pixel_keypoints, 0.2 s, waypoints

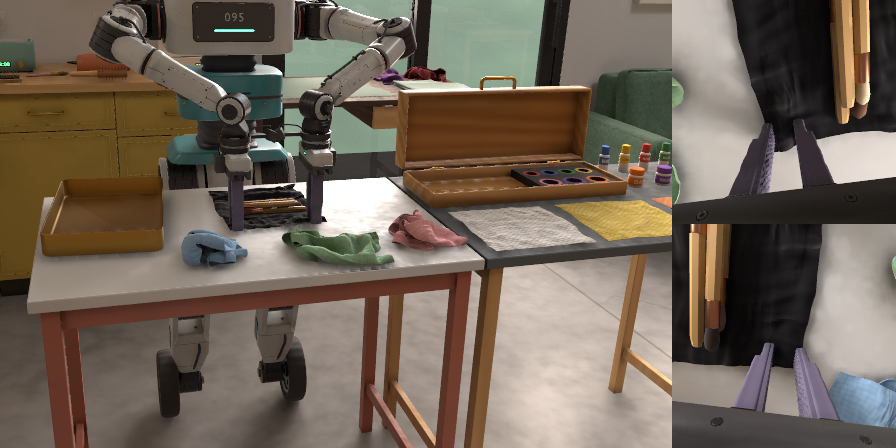R -223 -3 1733, -3 94 35, 29 34 -90, 25. L -51 -18 1791, -3 94 35, -28 -34 90, 24. Base. Camera 618, 3 -94 -35

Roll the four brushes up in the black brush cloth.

R399421501398494499402502503 L478413501475484499480491503 B500500500
